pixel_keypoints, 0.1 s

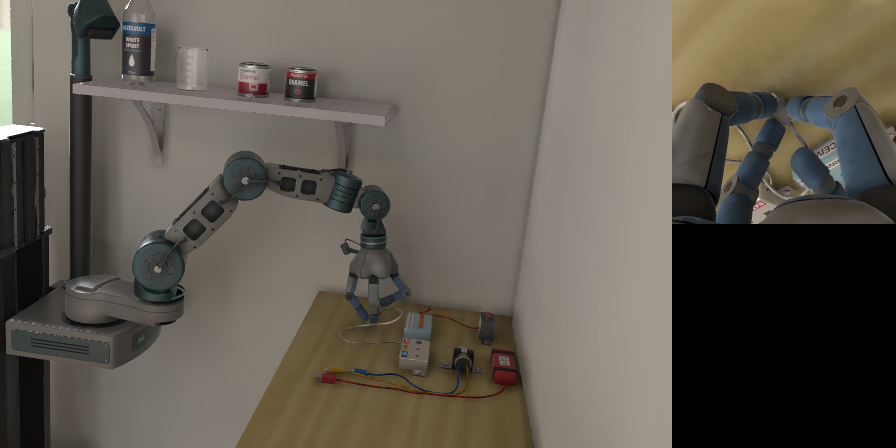R 87 205 1794, 2 97 25, 100 0 -7, 23, tips 0 -21 158, 17 0 158, 0 21 124, -12 0 158. Base. Camera 678, 9 -96 -25

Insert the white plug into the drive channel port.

R536557500526630500547631500t500500500i493500497m500500500r508500496 B500500500
